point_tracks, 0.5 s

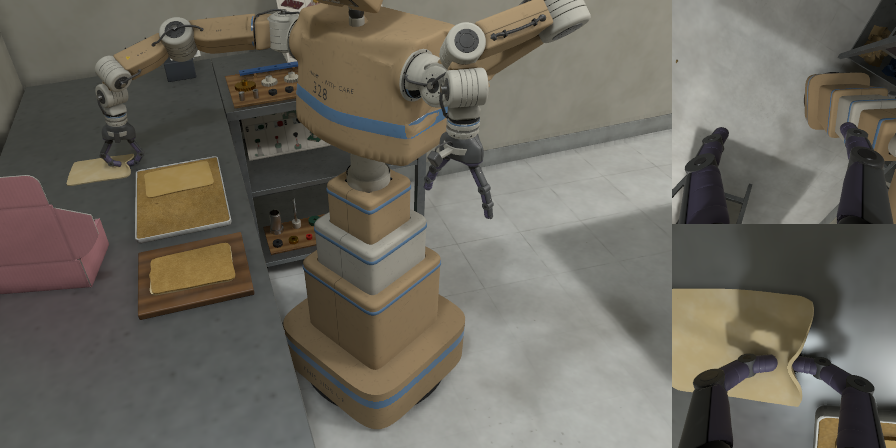R -638 -173 1792, -6 81 59, 98 -6 18, 14, tips 0 -15 130, 0 16 130. L 243 -53 1188, 6 79 60, -69 -40 60, 126, tips 0 75 146, 0 -74 147. Base. Camera 904, -6 -80 -60
0: (117.4, 129.9, 1.722)
1: (117.5, 165.9, 1.789)
2: (129.4, 165.5, 1.796)
3: (0.000, -0.015, 0.130)
4: (0.000, 0.016, 0.130)
10: (460.4, 144.1, 1.116)
11: (427.8, 183.3, 1.232)
12: (487.3, 210.9, 1.144)
13: (0.000, 0.075, 0.146)
14: (0.000, -0.074, 0.147)
base: (0.000, 0.000, 0.000)

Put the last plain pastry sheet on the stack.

0: (118.7, 129.1, 1.722)
1: (120.7, 165.1, 1.790)
2: (127.7, 164.9, 1.794)
3: (0.000, -0.009, 0.130)
4: (0.000, 0.007, 0.130)
10: (460.3, 144.0, 1.116)
11: (427.8, 183.3, 1.232)
12: (487.3, 210.8, 1.144)
